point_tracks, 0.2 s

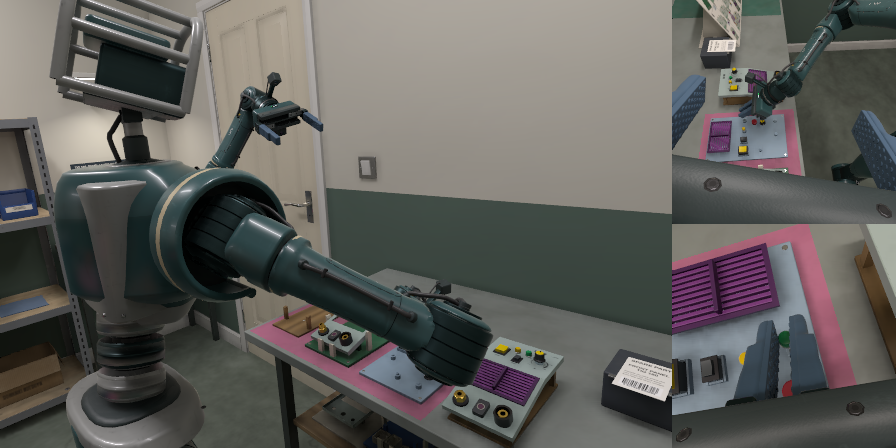R 251 265 940, 59 52 62, 66 12 -74, 10. L -89 -216 993, 60 53 -59, -80 37 -48, 110. Base. Camera 547, -7 -97 -22
0: (422.1, 321.2, 0.866)
1: (441.4, 339.0, 0.951)
2: (452.9, 343.4, 0.929)
10: (271.1, 112.4, 1.064)
11: (273.4, 138.9, 0.961)
12: (319.5, 124.6, 1.024)
base: (0.000, 0.000, 0.000)

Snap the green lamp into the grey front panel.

0: (421.8, 300.5, 0.857)
1: (439.6, 320.1, 0.944)
2: (447.8, 322.5, 0.930)
10: (270.9, 112.4, 1.064)
11: (273.3, 138.9, 0.961)
12: (319.4, 124.6, 1.024)
